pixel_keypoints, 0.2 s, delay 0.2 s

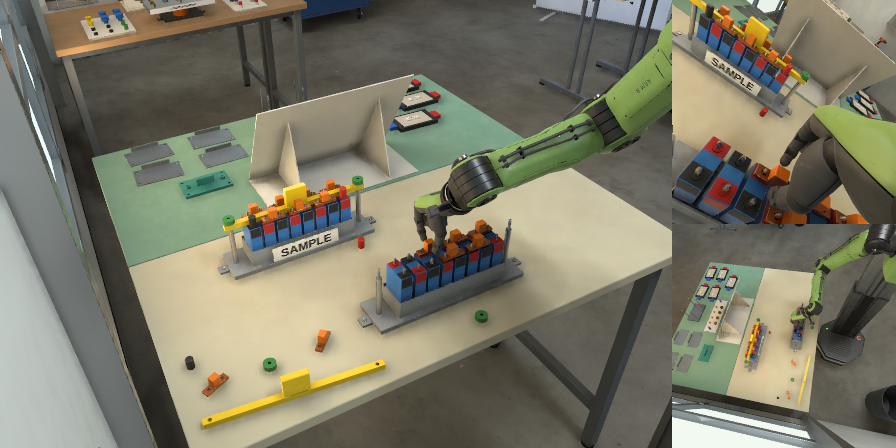R 184 35 1180, 5 80 60, -42 -52 74, 16, tips 15 25 124, 15 68 126, 7 44 67, -10 40 62. Base. Camera 879, -4 -80 -60

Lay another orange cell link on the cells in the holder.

R594441493598526493586508496t500499500i500500500m499500507r500500503 B500500500
